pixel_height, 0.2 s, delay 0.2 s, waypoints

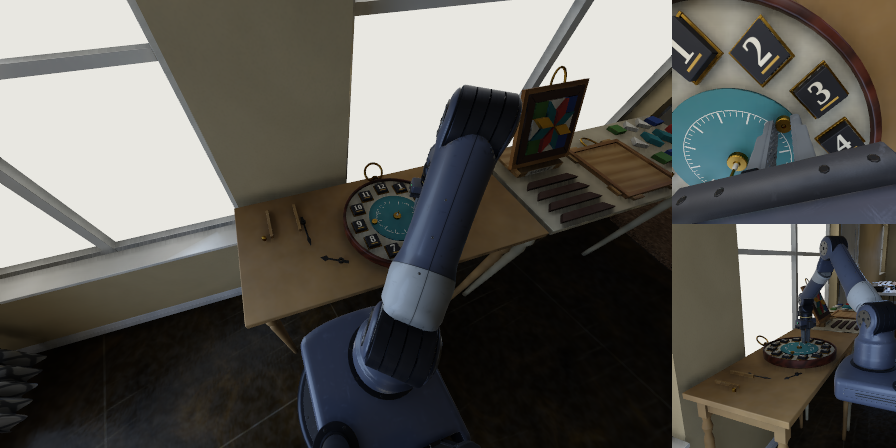R 298 682 561, 0 100 0, 99 0 -15, 19. Base. Camera 734, 0 81 58, 100 0 0

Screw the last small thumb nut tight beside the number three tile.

R419207052500500501507 B500500500
